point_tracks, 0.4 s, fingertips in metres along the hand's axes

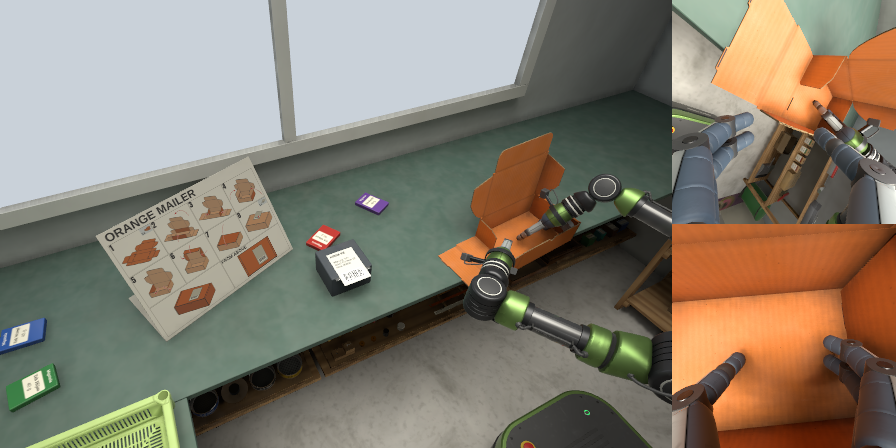R 608 19 1243, -18 39 90, 87 -37 33, 86, tips 0 -52 146, 12 50 147, -12 51 147. L 426 107 1046, 41 9 91, 32 -94 -5, 65, tips 0 42 145, 12 -41 147, -12 -40 147. Base. Camera 1685, 0 -73 -68
0: (558.9, 213.3, 1.134)
1: (520.1, 235.8, 1.226)
2: (544.3, 222.9, 1.260)
3 thumb: (0.000, -0.052, 0.146)
4 index: (0.012, 0.050, 0.147)
5 middle: (-0.012, 0.051, 0.147)
10: (497.0, 264.6, 0.937)
11: (504.8, 248.8, 1.044)
12: (493.4, 279.8, 1.048)
13 thumb: (0.000, 0.042, 0.145)
14 index: (0.012, -0.041, 0.147)
15 middle: (-0.012, -0.040, 0.147)
base: (0.000, 0.000, 0.000)

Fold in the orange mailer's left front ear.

0: (557.2, 216.4, 1.143)
1: (519.3, 238.8, 1.235)
2: (543.7, 225.7, 1.269)
4 index: (0.012, 0.051, 0.147)
5 middle: (-0.012, 0.049, 0.148)
10: (506.8, 256.6, 0.975)
11: (513.7, 245.4, 1.082)
12: (513.2, 277.5, 1.069)
14 index: (0.012, -0.041, 0.146)
15 middle: (-0.012, -0.041, 0.147)
